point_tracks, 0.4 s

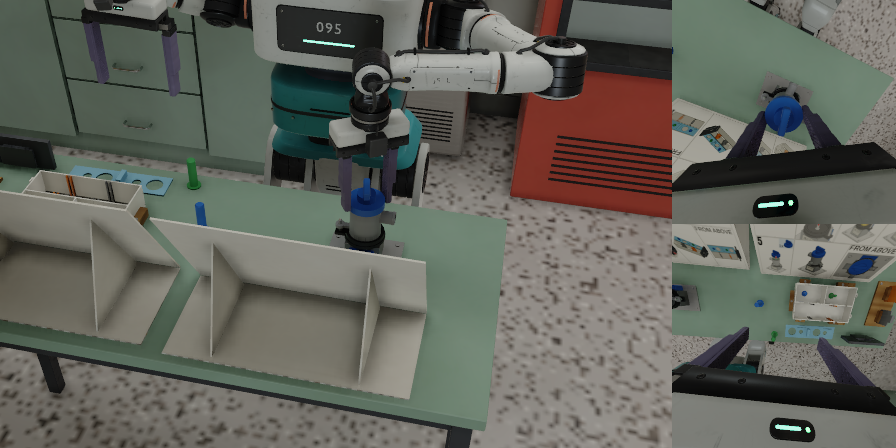R -350 -253 1482, -1 75 66, -96 -20 21, 128. L 55 -46 1499, -1 76 65, 95 -20 25, 66. Base. Camera 1085, 1 -76 -65
0: (127.1, 18.1, 1.404)
1: (175.7, 86.9, 1.467)
2: (99.8, 73.5, 1.498)
10: (367.7, 142.3, 1.421)
11: (387.8, 192.8, 1.510)
12: (342.7, 202.2, 1.488)
base: (0.000, 0.000, 0.000)

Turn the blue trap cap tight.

0: (127.0, 18.2, 1.403)
1: (175.6, 87.0, 1.466)
2: (99.7, 73.5, 1.497)
10: (367.9, 143.5, 1.422)
11: (383.6, 206.0, 1.485)
12: (347.6, 190.9, 1.516)
